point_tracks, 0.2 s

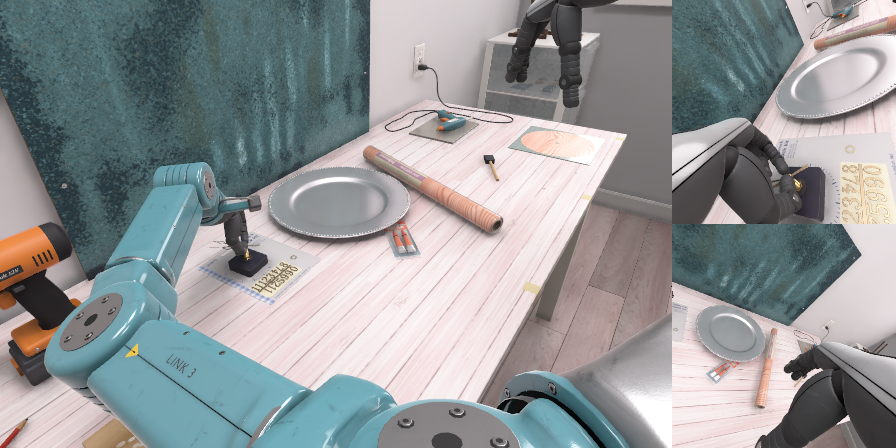R 258 -176 536, 4 84 54, -19 -53 83, 96, tips 15 -12 123, 21 106 124, 4 106 125. L -171 44 794, 20 80 57, 12 55 -82, 0, tips 18 -36 106, 19 -54 108, 7 -44 67. Camera 1254, -3 -84 -54
0: (564.3, -27.2, 0.470)
1: (569.7, 96.0, 0.488)
2: (514.7, 72.4, 0.584)
3: (0.015, -0.012, 0.123)
4: (0.021, 0.106, 0.124)
5: (0.004, 0.106, 0.125)
10: (221.2, 192.2, 0.726)
11: (243.4, 249.5, 0.785)
12: (244.0, 243.1, 0.802)
13: (0.018, -0.036, 0.106)
14: (0.019, -0.054, 0.108)
15: (0.007, -0.044, 0.067)

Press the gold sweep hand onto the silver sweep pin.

0: (564.0, -27.3, 0.470)
1: (569.5, 95.9, 0.487)
2: (514.5, 72.3, 0.583)
10: (221.4, 194.0, 0.727)
11: (243.5, 251.1, 0.786)
12: (244.0, 244.7, 0.803)
13: (0.018, -0.040, 0.105)
14: (0.019, -0.051, 0.107)
15: (0.007, -0.044, 0.068)
